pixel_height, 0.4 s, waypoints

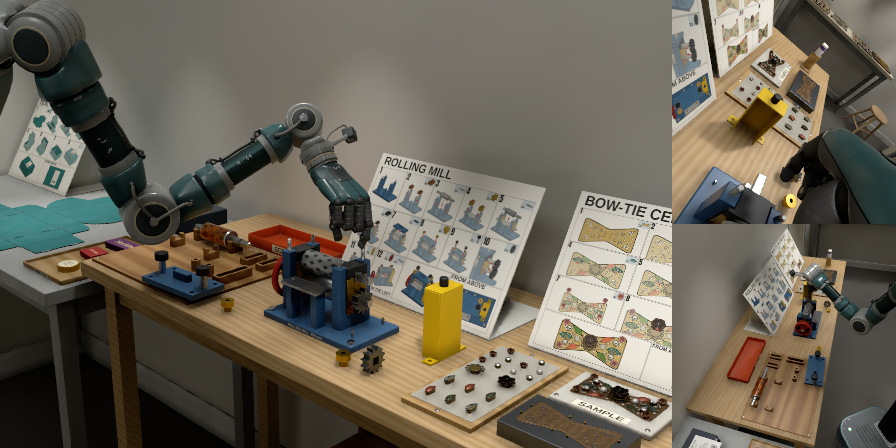R 26 470 1443, 1 100 -2, 69 -2 -72, 28, tips 15 17 124, 15 76 125, 6 43 74, -10 40 66, -21 40 59. Base. Camera 648, 0 29 96, 100 0 0

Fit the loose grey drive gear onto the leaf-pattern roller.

R351238177500492500505t500495500i500506500m500500500r500500500l500499501 B500500500
